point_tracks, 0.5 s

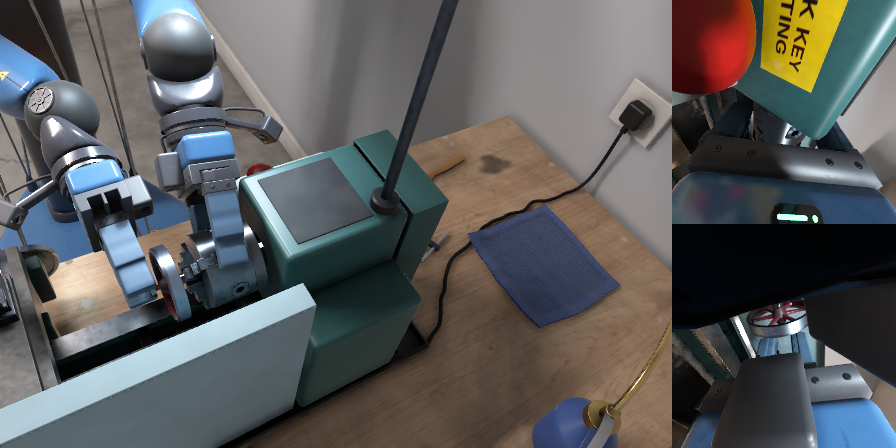R -195 63 538, 48 82 -30, 25 -45 -86, 22. L -120 35 573, 21 98 -1, 41 -10 -91, 81. Camera 682, 14 -62 -78
0: (95.0, 188.7, 0.574)
1: (139.3, 293.5, 0.556)
2: (136.5, 278.5, 0.520)
10: (197.6, 144.6, 0.574)
11: (232.3, 253.5, 0.527)
12: (211.1, 257.9, 0.619)

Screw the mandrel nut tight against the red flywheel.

0: (95.5, 188.3, 0.572)
1: (138.5, 291.2, 0.548)
2: (137.1, 283.4, 0.528)
10: (198.0, 145.0, 0.574)
11: (231.0, 254.4, 0.531)
12: (212.6, 257.9, 0.615)
